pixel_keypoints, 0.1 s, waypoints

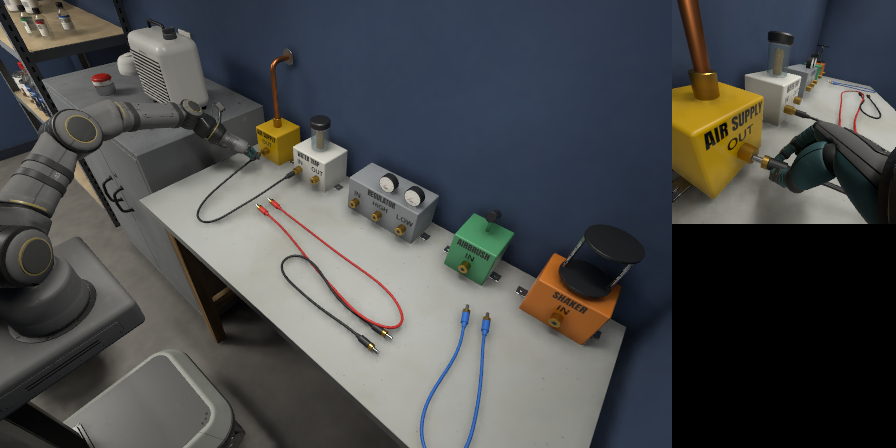R -256 -212 1092, 33 28 90, 78 45 -43, 1, tips 12 31 104, 15 52 107, 5 37 53. Base. Camera 651, 3 -72 -69

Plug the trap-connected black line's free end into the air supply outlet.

R394369498415397496418398500t506520491i503475489m500500500 B500500500
